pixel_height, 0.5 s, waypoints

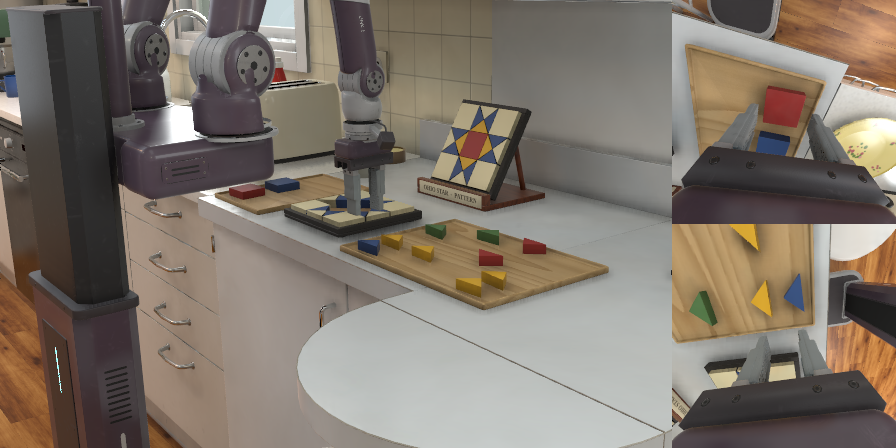R 37 423 1613, 0 100 1, -81 1 -58, 40. L -215 441 2003, 1 100 0, -60 1 80, 70. Base. Camera 499, -1 27 96, 100 4 0

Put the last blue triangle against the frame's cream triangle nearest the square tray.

R371221059500498500500 L245171058 B500500500
